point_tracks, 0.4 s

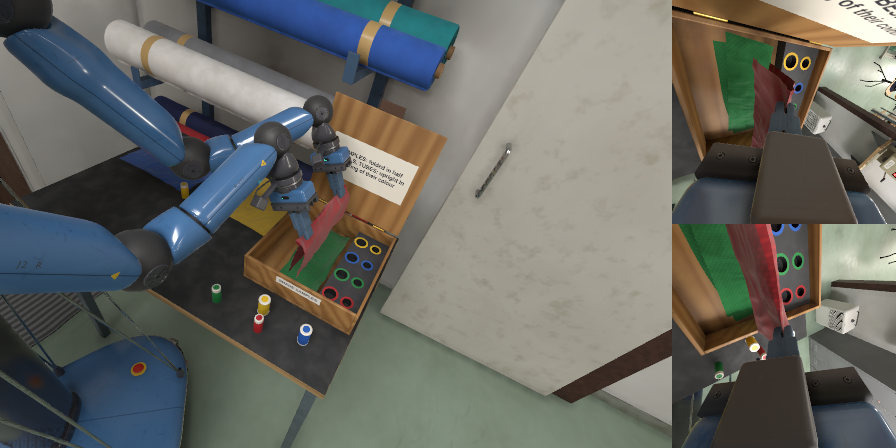R -71 20 753, 24 83 50, 89 2 -46, 2. L 9 -89 898, 24 84 50, 88 3 -47, 2. Base. Camera 753, 22 -71 -67
0: (288.4, 186.0, 0.692)
1: (300.6, 231.3, 0.758)
2: (308.6, 231.7, 0.748)
10: (327.6, 150.5, 0.838)
11: (341.8, 191.1, 0.893)
12: (334.7, 191.3, 0.903)
base: (0.000, 0.000, 0.000)

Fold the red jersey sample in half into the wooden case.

0: (307.9, 195.4, 0.706)
1: (316.4, 238.8, 0.774)
2: (323.6, 239.6, 0.765)
10: (343.9, 159.0, 0.851)
11: (354.6, 198.7, 0.909)
12: (348.1, 198.4, 0.918)
